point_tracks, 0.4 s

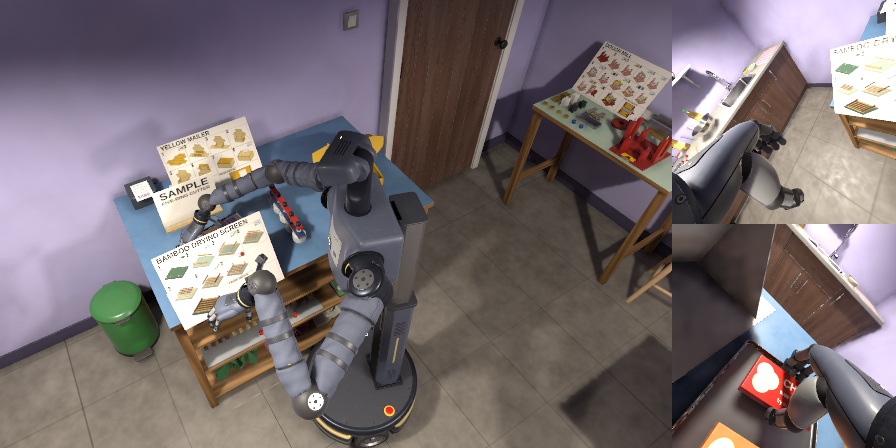R -573 110 1990, 0 67 74, -73 51 -46, 53, tips 16 11 124, 21 79 125, 4 79 125, -13 79 121, -28 75 109. L -291 270 1372, 0 68 73, 100 3 -2, 69, tips 15 -5 124, 21 -89 125, 4 -89 125, -13 -90 122, -27 -89 109. Base. Camera 2397, 0 -67 -74
0: (189.7, 230.3, 1.902)
1: (203.8, 244.8, 2.007)
2: (188.7, 254.3, 1.974)
3: (0.016, 0.011, 0.124)
4: (0.021, 0.079, 0.125)
5: (0.004, 0.079, 0.125)
6: (-0.013, 0.079, 0.121)
7: (-0.028, 0.075, 0.109)
10: (226.1, 293.8, 1.284)
11: (248.5, 318.3, 1.371)
12: (217.4, 317.3, 1.373)
13: (0.015, -0.005, 0.124)
14: (0.021, -0.089, 0.125)
15: (0.004, -0.089, 0.125)
16: (-0.013, -0.090, 0.122)
17: (-0.027, -0.089, 0.109)
base: (0.000, 0.000, 0.000)

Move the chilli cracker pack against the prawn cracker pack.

0: (196.5, 216.9, 1.889)
1: (208.9, 233.5, 1.990)
2: (196.5, 240.4, 1.965)
3: (0.016, 0.027, 0.123)
4: (0.021, 0.071, 0.124)
5: (0.004, 0.074, 0.124)
6: (-0.012, 0.077, 0.121)
10: (226.3, 293.7, 1.284)
11: (248.6, 318.2, 1.371)
12: (217.6, 317.2, 1.373)
13: (0.015, -0.004, 0.124)
15: (0.004, -0.090, 0.126)
16: (-0.012, -0.089, 0.121)
17: (-0.028, -0.092, 0.108)
